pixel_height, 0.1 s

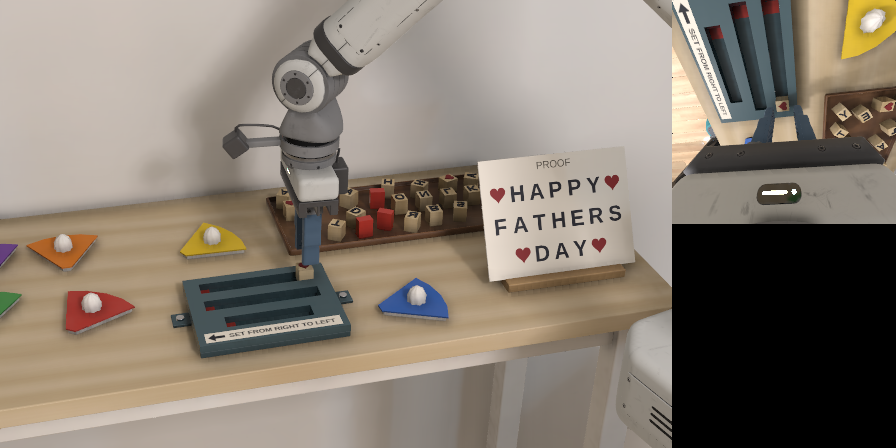R -27 687 1136, -2 100 0, -24 0 97, 28. Base. Camera 743, 1 50 87, 100 -1 0

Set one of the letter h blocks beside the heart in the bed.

R317225076500520500500 B500500500
